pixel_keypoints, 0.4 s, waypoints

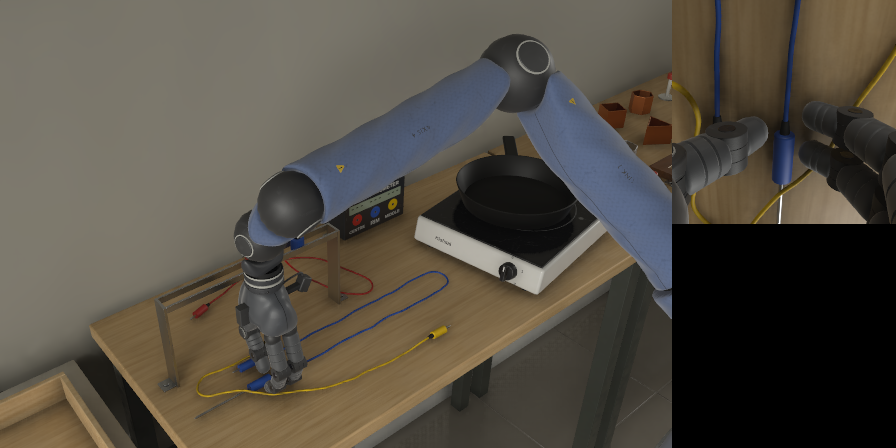R -106 237 1192, 1 84 54, 62 42 -66, 23, tips 0 -23 177, 15 22 178, -15 22 178. Base. Camera 1727, -1 -84 -54

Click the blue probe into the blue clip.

R421637493420713492433733495t500500500i500500500m500500500 B500500500
